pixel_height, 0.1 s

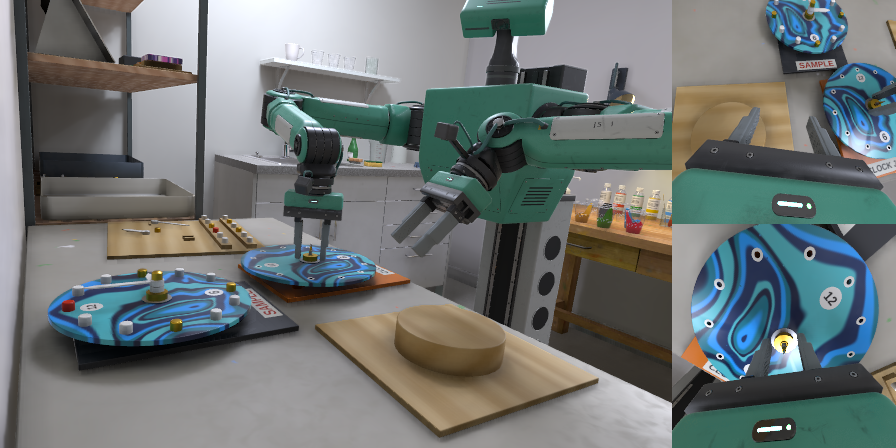R -32 238 889, 0 100 0, -100 0 2, 38. L 125 152 687, -64 75 -17, -26 0 97, 70. Base. Camera 292, 2 19 98, 100 -8 0

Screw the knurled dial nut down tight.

R309252054500487500500 B500500500
